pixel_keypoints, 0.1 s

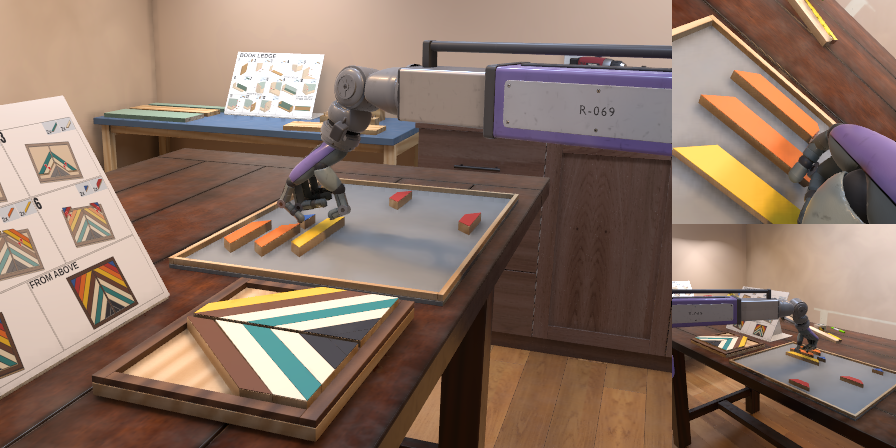R -30 -2 1337, 19 96 19, -91 10 40, 22, tips 17 19 106, 17 77 106, 7 36 87, -8 32 79, -18 32 70. Base. Camera 392, 1 -96 -27

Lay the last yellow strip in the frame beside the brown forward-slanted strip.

R467392501491496502471500501t500503499i500496500m500500500r500500499l501501501 B500500500
